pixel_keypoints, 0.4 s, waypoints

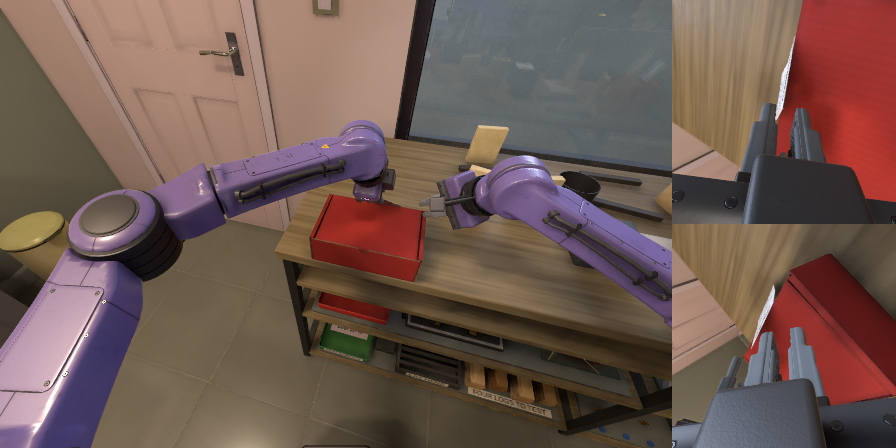R 202 -36 613, -33 8 94, 35 94 4, 13. L 95 -70 650, 27 23 93, -22 96 -18, 16. Base. Head 0 46. Camera 1339, 0 -69 -72

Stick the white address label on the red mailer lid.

R635460500 L535434569541471558544451557 E500500
